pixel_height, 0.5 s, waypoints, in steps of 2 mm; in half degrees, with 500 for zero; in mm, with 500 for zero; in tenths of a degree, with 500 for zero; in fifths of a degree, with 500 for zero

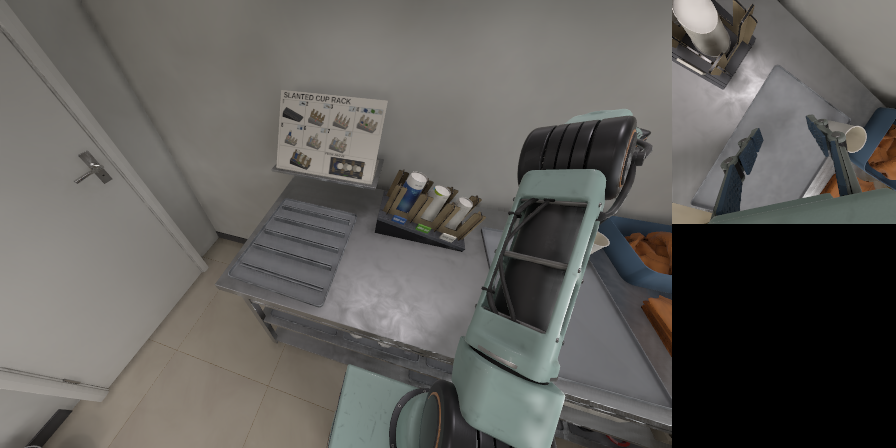R 633 493 485, 20 97 15, 81 -25 53, 77. Base. Head 17 47. Camera 1570, 0 73 68, 100 0 0

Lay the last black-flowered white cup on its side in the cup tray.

R581226535462449461500 B500500500
